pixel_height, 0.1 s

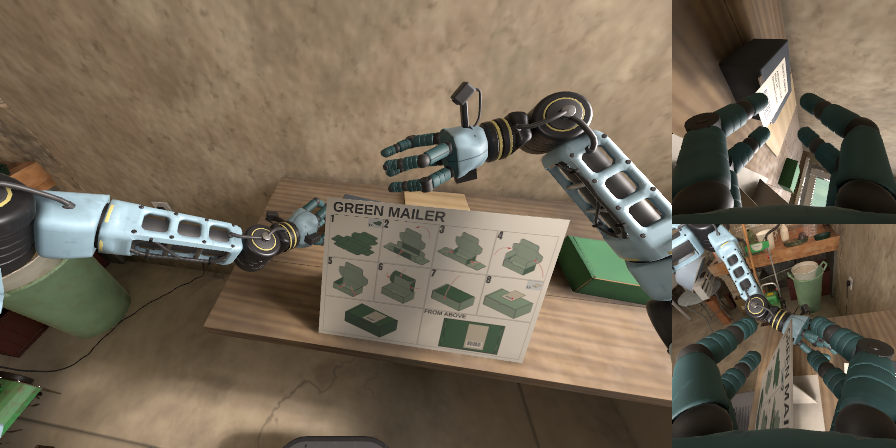R 94 226 353, -94 34 3, 10 21 97, 46, tips 19 -31 131, 19 31 131, -19 31 131, -19 -31 131. L -20 428 447, 56 37 74, 22 -93 30, 27, tips 19 22 131, 19 -22 131, -19 -22 131, -19 22 131. Base. Head 0 45. Camera 561, 0 71 70, 100 0 0

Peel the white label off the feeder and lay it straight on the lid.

R392167335500500500501t500501500i500500500m500500500r500500500 L330220120506500496499t500500500i500501500m500501500r500499500 B500500500
